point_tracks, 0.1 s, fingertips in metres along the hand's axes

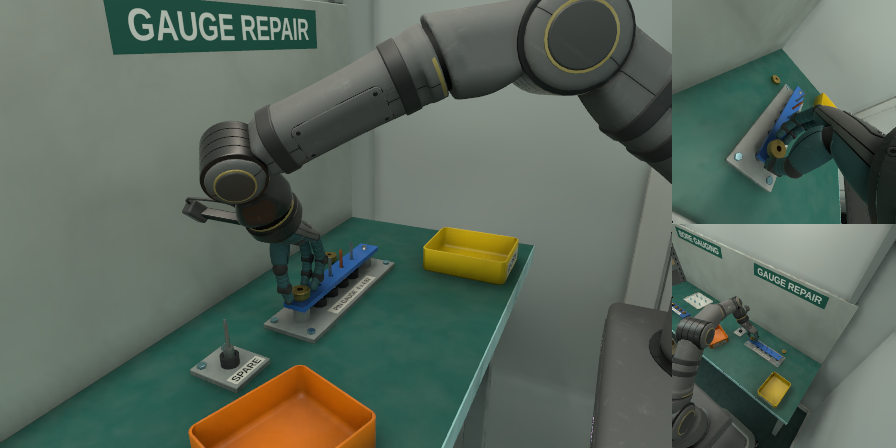R -48 83 614, 3 94 35, 54 -30 78, 30, tips 12 18 104, 20 61 105, 5 61 105. Base. Camera 1142, -3 -94 -35
0: (292.9, 198.4, 0.572)
1: (286.2, 295.0, 0.594)
2: (309.6, 279.1, 0.634)
3 thumb: (0.012, 0.018, 0.104)
4 index: (0.020, 0.061, 0.105)
5 middle: (0.005, 0.061, 0.105)
base: (0.000, 0.000, 0.000)

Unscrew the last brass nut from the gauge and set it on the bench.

0: (291.8, 199.4, 0.571)
1: (281.7, 294.1, 0.598)
2: (313.9, 281.6, 0.627)
3 thumb: (0.013, 0.018, 0.104)
4 index: (0.020, 0.060, 0.105)
